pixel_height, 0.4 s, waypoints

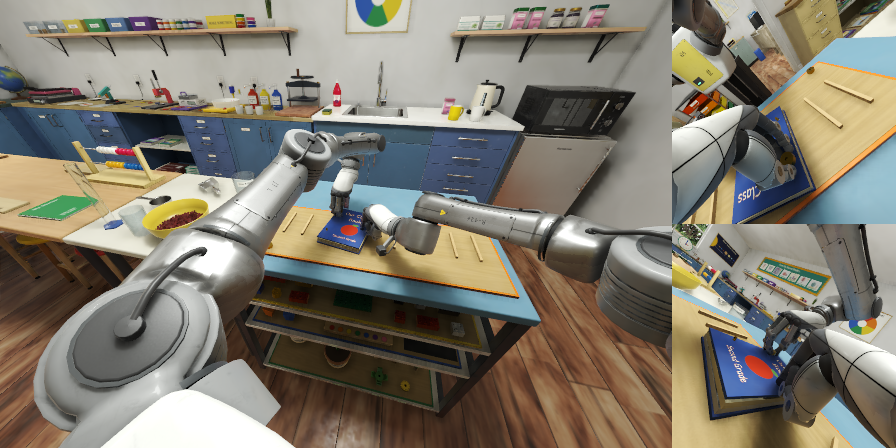R 90 447 580, -25 83 49, -37 -55 74, 0, tips 22 48 87, 18 54 135, 6 47 81, -11 36 72. L 12 440 678, 0 100 0, 34 0 94, 17, tips 16 -34 134, 26 -67 135, 6 -67 134, -11 -46 60. Base. Camera 489, 0 59 80, 100 0 0

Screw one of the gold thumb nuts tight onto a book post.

R362230031499500499500t500500500i501497499m500500500r500500500 L338209049500486500503t500502500i500499500m500498500r500500500 B500500500
